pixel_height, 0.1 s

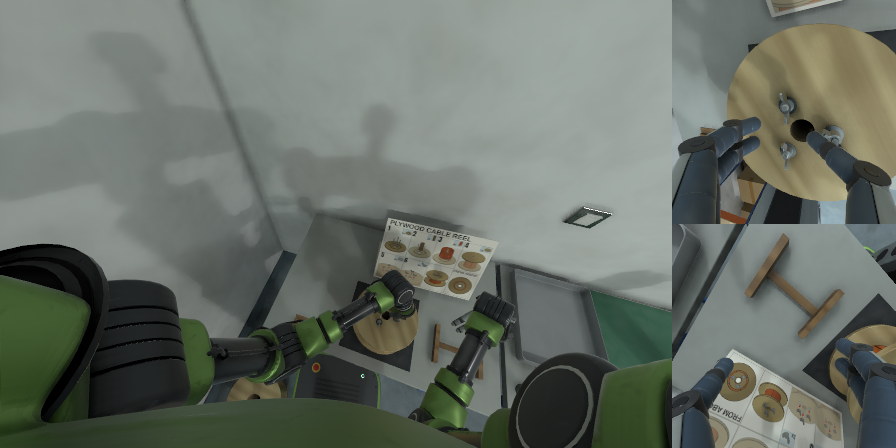R 465 845 181, 0 100 0, -90 0 -43, 112, tips 0 -65 145, 12 64 147, -12 64 147. L 176 881 217, -25 96 11, 87 28 -41, 50, tips 0 34 146, 12 -33 147, -12 -34 147. Base. Camera 1033, 0 83 56, 100 0 0

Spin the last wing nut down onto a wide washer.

R471317188500500500501t500500500i500500500m500500500 L388306153500500500499t500499499i500500500m500500500 B500500500
